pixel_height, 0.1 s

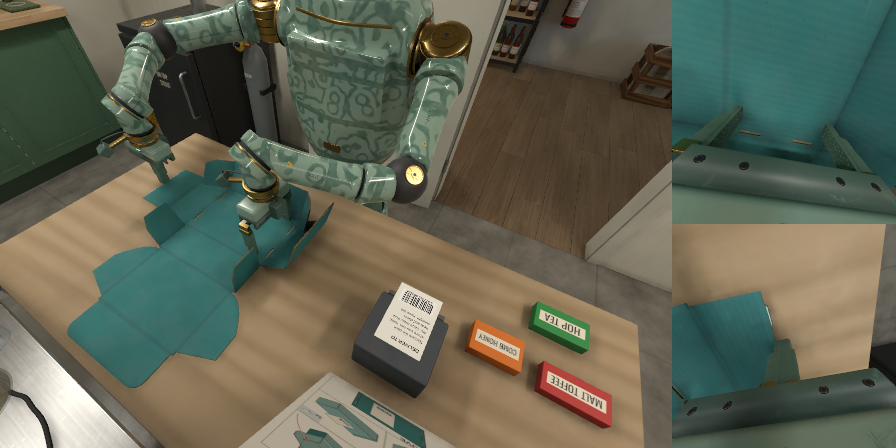R -453 537 640, -5 100 4, -86 -6 51, 0. L -138 535 454, -1 100 0, 51 0 86, 110. Base. Camera 550, 2 74 67, 100 -2 0

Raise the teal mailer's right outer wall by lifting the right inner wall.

R162176021500500499501 L270234002500500500500 B500500500
